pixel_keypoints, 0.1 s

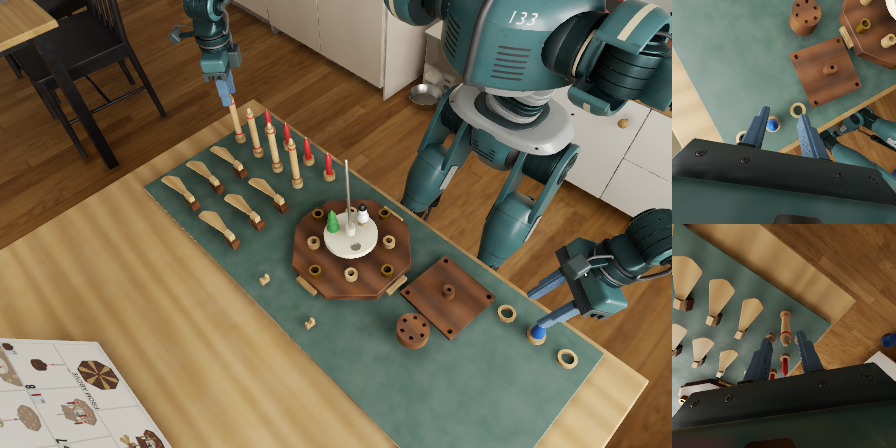R -238 -287 1097, 5 61 79, 2 -79 61, 34. L 332 134 802, -46 56 69, -8 -80 60, 40. Base. Camera 833, -5 -61 -79

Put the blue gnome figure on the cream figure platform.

R379233500 L768574499701603500713653500
